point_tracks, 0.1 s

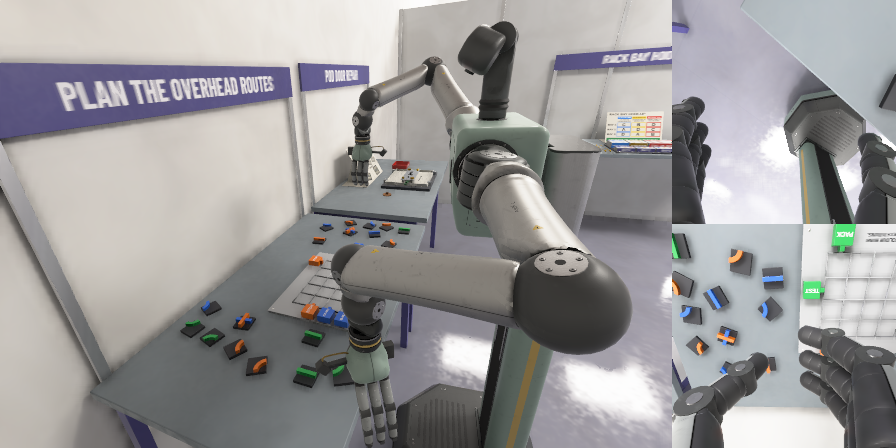R 107 -179 1297, 4 90 44, -31 43 -85, 26, tips 0 -23 145, 23 21 147, 0 21 147, -23 21 147. L 65 352 642, 8 93 36, -21 -34 92, 126, tips 0 76 145, 23 -74 147, 0 -74 147, -23 -74 147. Base. Camera 1550, -6 -91 -41
0: (361.5, 149.2, 1.245)
1: (362.9, 177.1, 1.317)
2: (360.1, 180.6, 1.278)
3: (0.000, -0.023, 0.145)
4: (0.023, 0.021, 0.147)
5: (0.000, 0.021, 0.147)
6: (-0.023, 0.021, 0.147)
10: (364.9, 352.0, 0.598)
11: (357.5, 371.1, 0.709)
12: (379.7, 433.3, 0.575)
13: (0.000, 0.076, 0.145)
14: (0.023, -0.074, 0.147)
15: (0.000, -0.074, 0.147)
16: (-0.023, -0.074, 0.147)
base: (0.000, 0.000, 0.000)

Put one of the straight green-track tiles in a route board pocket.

0: (363.7, 145.9, 1.267)
1: (364.5, 173.1, 1.342)
2: (361.3, 176.7, 1.303)
10: (364.9, 352.0, 0.598)
11: (357.4, 371.1, 0.709)
12: (379.6, 433.3, 0.575)
